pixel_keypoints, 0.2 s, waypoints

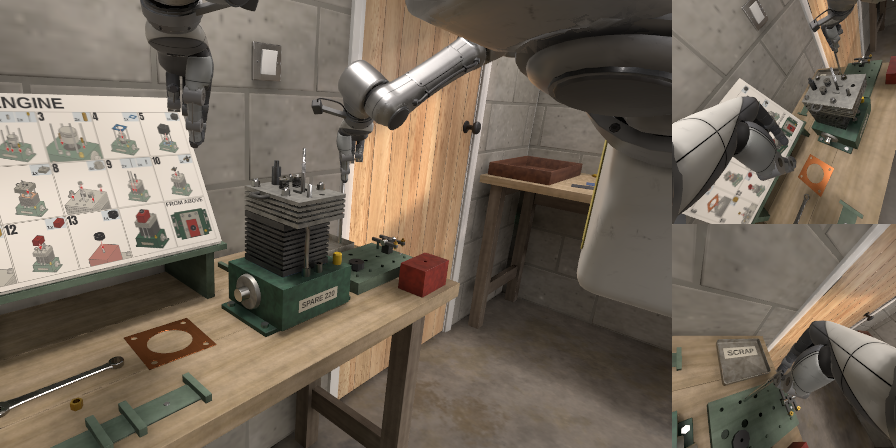R 21 -112 1008, -6 93 37, -2 -37 93, 0, tips 17 41 133, 17 60 135, 7 48 68, -11 47 61. L -190 -123 601, -6 96 29, 20 29 -93, 11, tips 15 -31 134, 17 -70 136, 6 -47 80, -11 -43 71. Base. Camera 422, 6 -95 -29

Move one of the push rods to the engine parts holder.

R511363507507442507507438507t502510497i502491496m500500500r500500500 L358224500t500500501i500500500m500500500r500500500 B500500500
